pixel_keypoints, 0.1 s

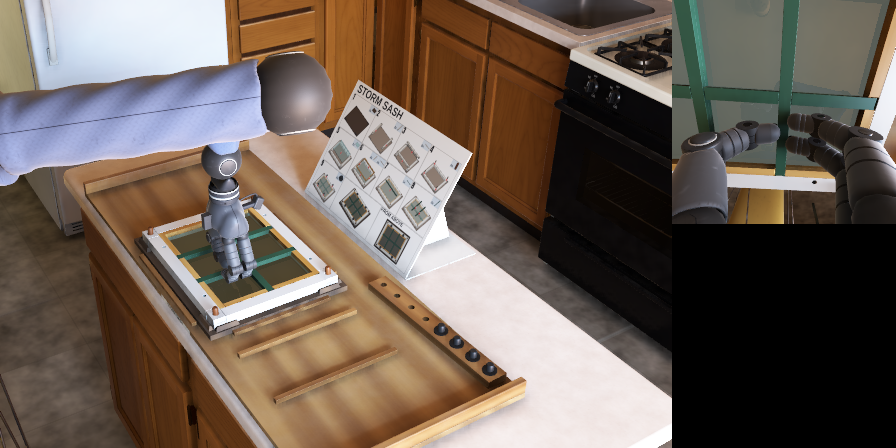R -218 97 1880, 0 84 55, 53 46 -71, 7, tips 0 -16 158, 15 13 160, -15 13 160. Base. Camera 1150, 1 -84 -54

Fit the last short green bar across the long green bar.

R390497500392566499396573501t500508496i500493497m500493497 B500500500
